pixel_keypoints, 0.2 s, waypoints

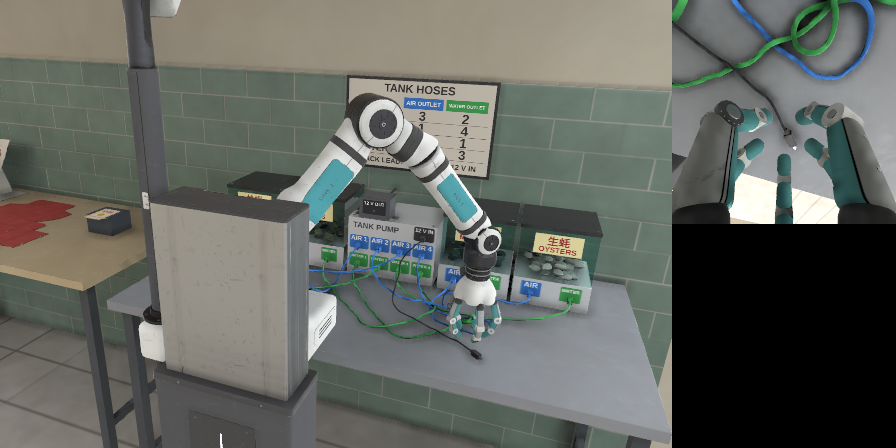R 340 268 1331, -3 94 34, 63 28 -72, 53, tips 0 -34 146, 33 -10 147, 20 27 147, -20 28 147, -32 -10 146. Base. Camera 751, 2 -94 -34

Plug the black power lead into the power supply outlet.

R638603497622658495643674500t500504500i495501500m497496500r503496500l504501500 B500500500
